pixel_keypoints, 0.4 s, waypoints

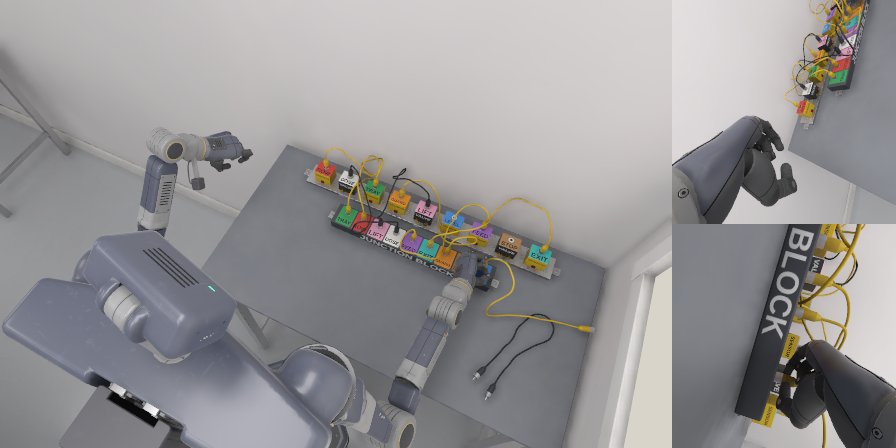R 419 118 1280, 89 -3 45, -24 -88 42, 1, tips 15 38 105, 18 61 108, 6 46 62, -10 43 55, -22 42 51. L -274 -162 1255, 0 24 97, -91 40 -9, 10, tips 17 -29 106, 17 -65 108, 6 -43 74, -10 -40 66, -22 -39 60. Base. Camera 1236, -3 -49 -87

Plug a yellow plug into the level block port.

R615565498650564499648558497t506522484i505478484m500500500r500500500l500500500 L388383500393414500406405500t499500500i500500499m500500501r500500500l501499499 B500500500
